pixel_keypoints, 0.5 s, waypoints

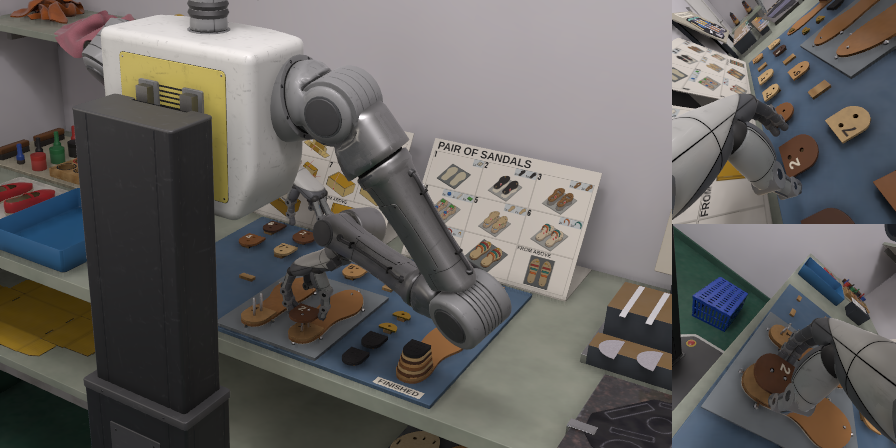R -60 173 1856, -4 92 40, -84 -24 48, 51, tips 13 16 134, 26 83 135, 7 84 135, -11 47 60. L -74 4 2293, -3 91 41, -85 -24 47, 76, tips 11 -5 134, 26 -97 136, 7 -97 136, -11 -43 71. Base. Camera 989, 3 -91 -41

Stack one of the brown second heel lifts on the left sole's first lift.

R471566507481651509459639505t499523496i499488498m499488497r500499500 L470434500453493501487509499t500501500i500500500m500500500r500500500 B500500500
